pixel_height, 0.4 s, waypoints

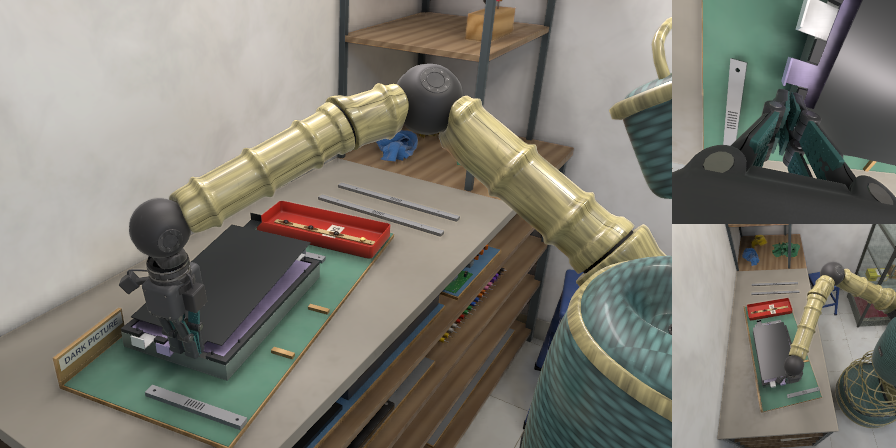R -239 664 850, 5 99 11, 41 -12 90, 2. Camera 741, 1 46 89, 100 -1 0

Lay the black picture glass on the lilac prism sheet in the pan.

R187345075501499501498
